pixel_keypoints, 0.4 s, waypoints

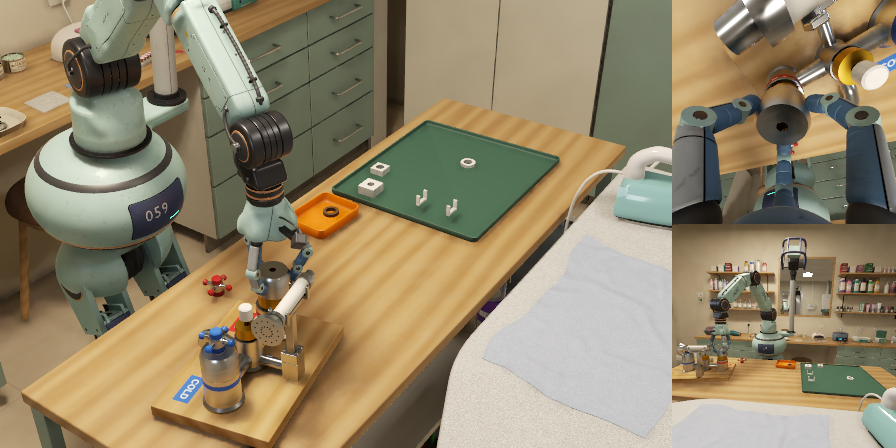R -106 85 1460, 2 84 54, -99 8 -8, 52, tips 0 -36 146, 30 16 146, -28 16 146. Base. Camera 996, -2 -84 -54

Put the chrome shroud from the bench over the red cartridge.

R429488503451578502417582503t500511497i487491496m511494497 B500500500
